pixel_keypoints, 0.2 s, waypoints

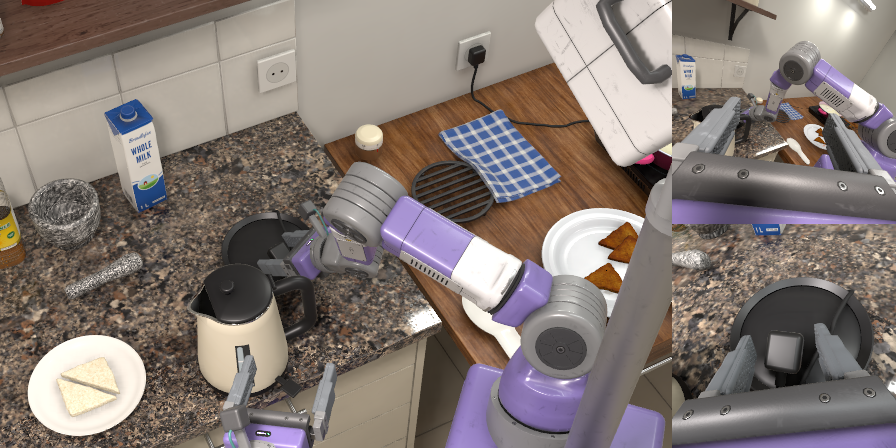R -107 54 1915, -68 2 73, 56 -63 54, 67. L -58 186 1287, 21 -70 69, 97 6 -24, 94. Camera 1544, 0 -65 -76

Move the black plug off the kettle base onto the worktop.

R485542500434554506449529494 L428842500
